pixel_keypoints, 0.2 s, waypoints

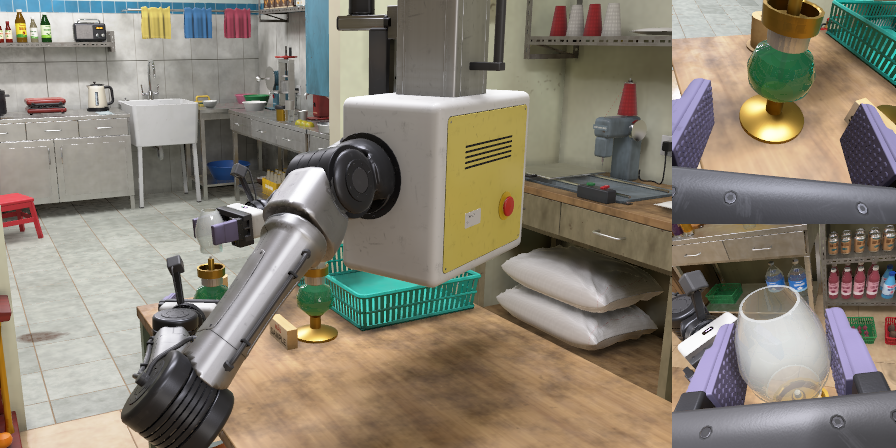R -245 13 1411, -74 23 -63, -67 -18 72, 57. L -249 149 1345, 5 -17 98, 100 1 -5, 94. Base. Camera 1400, 0 -97 -25

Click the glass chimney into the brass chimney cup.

R422492502382519504362510499 L348650500395620499334619500 B500500500
